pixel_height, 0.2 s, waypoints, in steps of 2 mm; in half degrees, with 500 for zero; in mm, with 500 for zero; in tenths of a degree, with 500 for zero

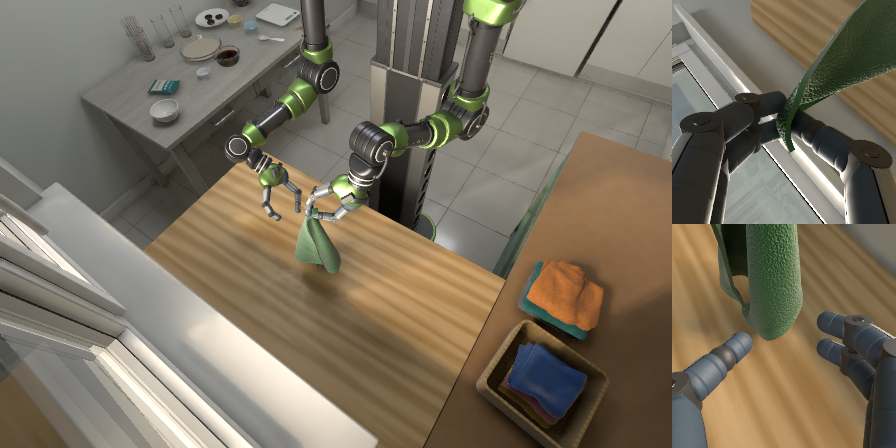R -209 872 592, 32 56 -77, -86 -17 -48, 49, tips 0 -33 146, 12 33 147, -12 33 147. L -107 718 485, -83 56 -9, 54 73 -42, 0, tips 0 7 143, 12 -7 145, -12 -5 145. Base. Camera 1833, -6 85 53, 100 7 0

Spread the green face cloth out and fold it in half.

R286211481500500500501t500500500i500500500m500500500 L312210557495505499500t500485492i500514493m500511495 B500500500
